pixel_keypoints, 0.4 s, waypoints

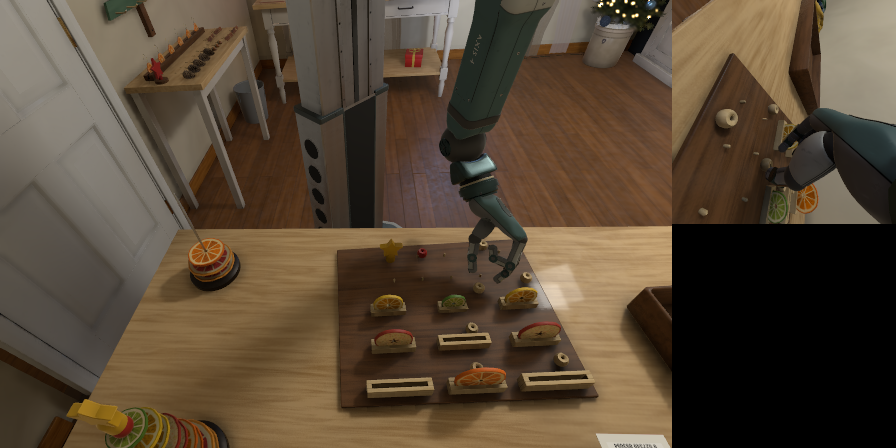R 275 86 615, -25 94 25, 84 34 -42, 17, tips 15 24 124, 16 69 126, 6 43 74. Base. Camera 564, -7 -70 -71

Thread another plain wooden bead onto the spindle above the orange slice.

R668499511635584510650593515t500506500i500495500m500500500 B500500500
